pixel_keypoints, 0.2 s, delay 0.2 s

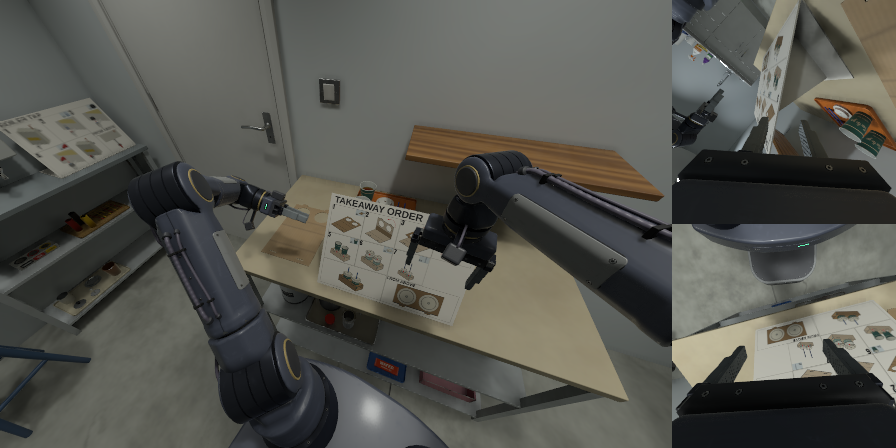R 213 96 465, 0 71 70, -87 -35 35, 110. L -99 -20 693, 93 37 9, -3 -17 98, 44. Base. Camera 664, 0 -71 -70

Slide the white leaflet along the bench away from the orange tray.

R623507500 L438477551475490508469495511
